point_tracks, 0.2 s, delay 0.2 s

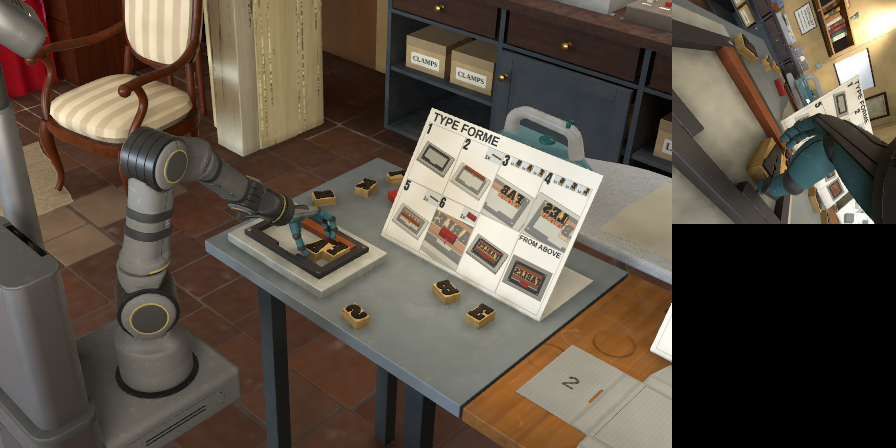R -38 39 1796, 37 82 43, 70 -55 45, 57, tips 13 5 105, 18 74 106, 3 74 106. Base. Camera 1044, 0 -84 -53
0: (294.5, 193.5, 1.744)
1: (303.8, 251.9, 1.778)
2: (329.7, 231.4, 1.813)
3: (0.013, 0.005, 0.105)
4: (0.018, 0.074, 0.106)
5: (0.003, 0.074, 0.106)
base: (0.000, 0.000, 0.000)

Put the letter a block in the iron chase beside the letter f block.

0: (301.4, 190.6, 1.753)
1: (310.9, 248.2, 1.791)
2: (336.8, 226.8, 1.825)
3: (0.013, 0.004, 0.105)
